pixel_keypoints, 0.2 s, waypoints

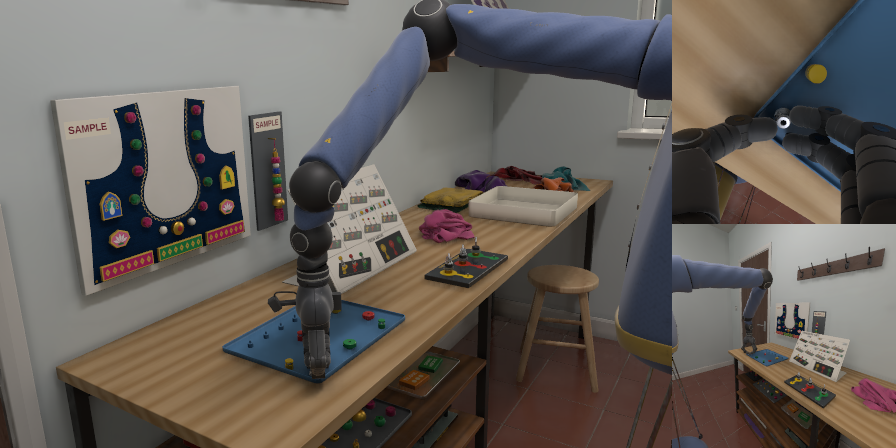R -35 277 1143, 4 96 26, -6 -26 96, 8, tips 0 -18 159, 15 15 161, -15 10 160. Camera 581, -4 -96 -26

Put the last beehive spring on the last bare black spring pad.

R478622498481711502481705495t500503498i500496498m500500500
